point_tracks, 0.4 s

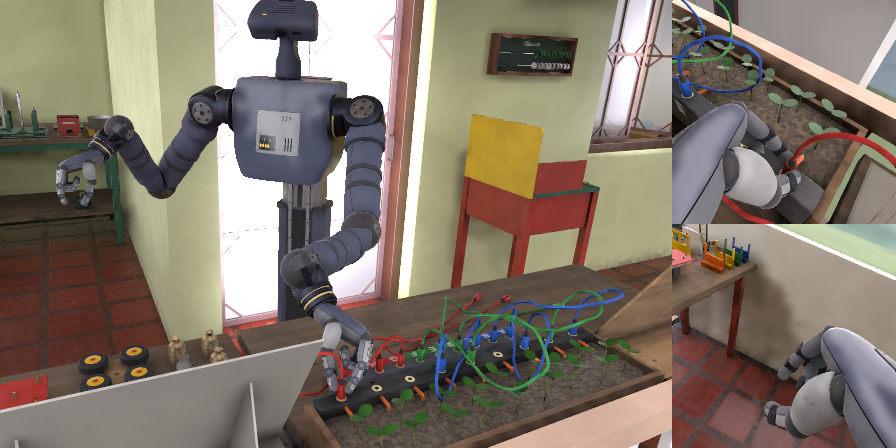R -645 -59 1320, 1 100 -7, -83 -3 -56, 15, tips 15 25 124, 15 68 126, 6 43 74, -10 40 66, -21 39 59. L 11 256 855, -14 89 -44, -99 -9 13, 2, tips 15 -34 124, 16 -57 125, 7 -44 67, -10 -40 59, -21 -40 53. Base. Camera 611, 4 -95 -32
0: (75.0, 151.0, 1.329)
1: (81.6, 199.4, 1.330)
2: (65.8, 198.6, 1.310)
3: (0.015, 0.025, 0.124)
4: (0.015, 0.068, 0.126)
5: (0.006, 0.043, 0.074)
6: (-0.010, 0.040, 0.066)
7: (-0.021, 0.039, 0.059)
10: (351.3, 311.1, 0.908)
11: (335.2, 382.3, 0.856)
12: (348.8, 384.1, 0.853)
13: (0.015, -0.034, 0.124)
14: (0.016, -0.057, 0.125)
15: (0.007, -0.044, 0.067)
16: (-0.010, -0.040, 0.059)
17: (-0.021, -0.040, 0.053)
base: (0.000, 0.000, 0.000)

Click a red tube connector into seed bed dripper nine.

0: (74.9, 151.1, 1.329)
1: (81.5, 199.4, 1.330)
2: (65.9, 198.6, 1.311)
6: (-0.010, 0.041, 0.065)
10: (349.3, 314.9, 0.912)
11: (336.1, 386.5, 0.860)
12: (348.6, 387.6, 0.857)
13: (0.018, -0.059, 0.113)
14: (0.021, -0.031, 0.113)
15: (0.007, -0.045, 0.063)
16: (-0.010, -0.042, 0.056)
17: (-0.021, -0.041, 0.051)
